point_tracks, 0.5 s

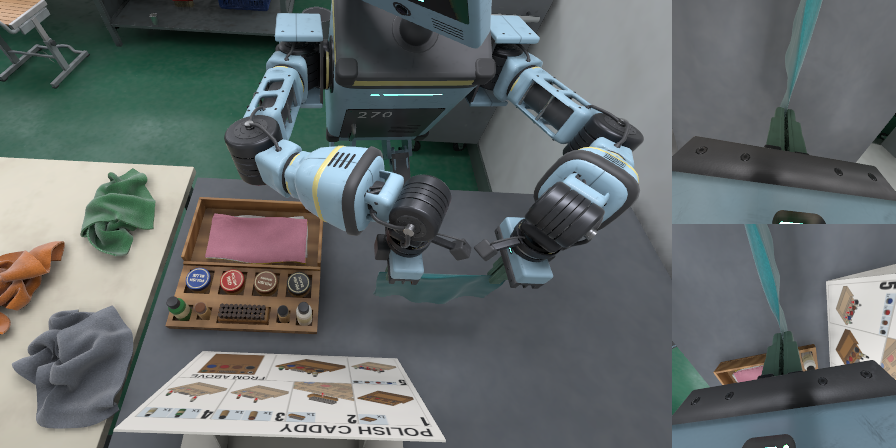R 106 93 638, -5 55 83, -2 83 -55, 2. L 307 100 644, -5 54 84, 2 -84 54, 2. Base. Camera 770, 4 -54 -84
0: (405.0, 239.7, 0.538)
1: (390.5, 266.5, 0.644)
2: (391.3, 277.2, 0.632)
10: (528.1, 244.3, 0.543)
11: (493.4, 269.6, 0.650)
12: (496.3, 280.4, 0.638)
base: (0.000, 0.000, 0.000)

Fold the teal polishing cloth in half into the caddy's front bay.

0: (404.9, 239.2, 0.538)
1: (390.4, 266.7, 0.643)
2: (391.1, 276.3, 0.632)
10: (527.9, 243.9, 0.543)
11: (493.5, 269.8, 0.649)
12: (496.1, 279.5, 0.638)
base: (-0.021, -0.084, 0.000)
